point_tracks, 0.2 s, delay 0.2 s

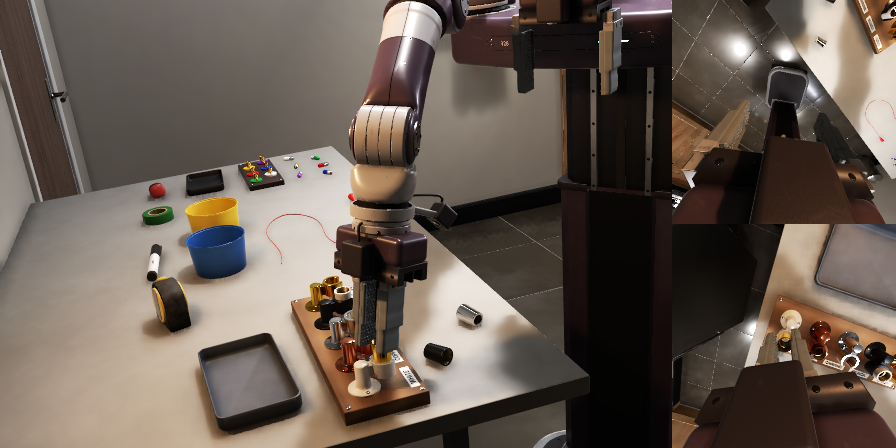R 46 126 833, -3 98 20, -70 -16 69, 22. L 282 -174 911, 13 93 36, -78 -13 61, 94. Camera 1394, -13 -93 -35
0: (380.2, 231.2, 0.809)
1: (389.7, 341.1, 0.818)
2: (362.1, 331.1, 0.847)
10: (563.2, -20.9, 0.868)
11: (521.5, 80.8, 0.946)
12: (612.0, 81.8, 0.876)

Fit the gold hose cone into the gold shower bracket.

0: (362.5, 180.7, 0.840)
1: (365.0, 284.9, 0.857)
2: (352.6, 281.1, 0.871)
10: (563.6, -21.2, 0.869)
11: (521.8, 80.6, 0.946)
12: (612.4, 81.5, 0.876)
